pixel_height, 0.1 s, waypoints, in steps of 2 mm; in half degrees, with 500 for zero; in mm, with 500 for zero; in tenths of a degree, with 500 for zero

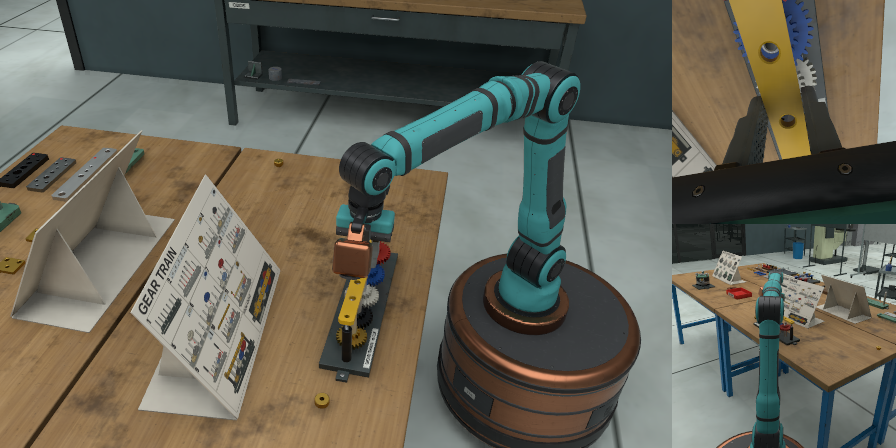R 60 826 977, 0 100 0, 97 0 -23, 30. Base. Camera 1818, 0 60 80, 100 0 0

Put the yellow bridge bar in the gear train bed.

R363267485500501499491 B500500500
